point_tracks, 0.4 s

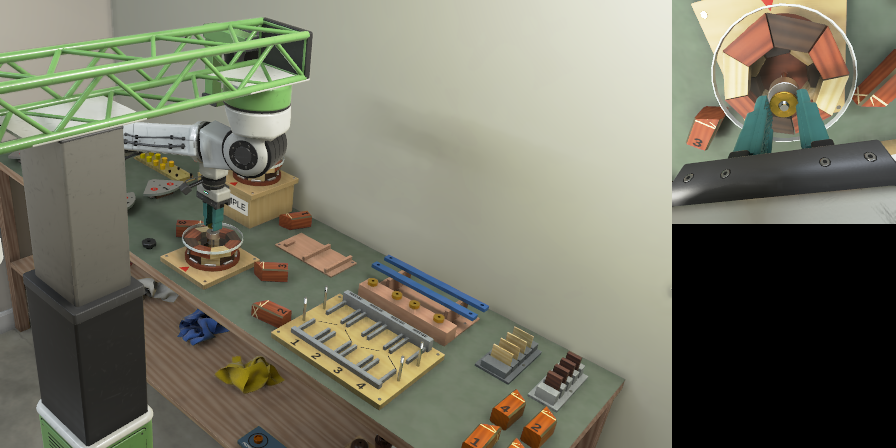R -357 -2 2020, -10 87 48, -73 -39 56, 29. Base. Camera 1126, 10 -87 -48
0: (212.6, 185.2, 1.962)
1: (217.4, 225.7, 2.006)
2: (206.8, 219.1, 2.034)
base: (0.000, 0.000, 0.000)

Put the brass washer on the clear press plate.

0: (212.5, 188.3, 1.967)
1: (216.4, 228.0, 2.014)
2: (207.7, 222.6, 2.036)
